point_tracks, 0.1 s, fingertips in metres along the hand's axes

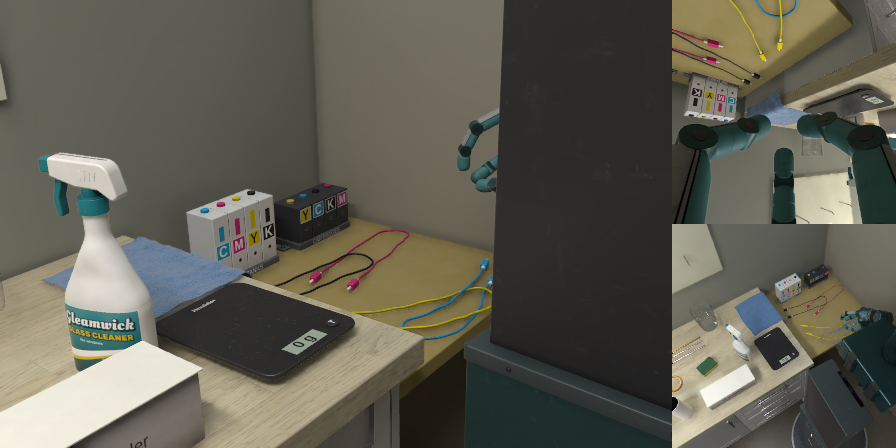R 205 -74 1142, -72 65 24, -33 -3 -94, 28, tips 0 -22 153, 19 11 152, -19 11 152. Base. Camera 607, -3 -93 -36
0: (541.1, 115.4, 1.114)
1: (479.2, 173.6, 1.165)
2: (473.7, 170.8, 1.120)
3 thumb: (0.000, -0.022, 0.153)
4 index: (0.019, 0.011, 0.152)
5 middle: (-0.019, 0.011, 0.152)
base: (0.000, 0.000, 0.000)

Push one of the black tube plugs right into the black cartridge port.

0: (540.9, 115.3, 1.114)
1: (479.0, 173.6, 1.165)
2: (473.5, 170.8, 1.120)
base: (0.004, 0.000, 0.012)
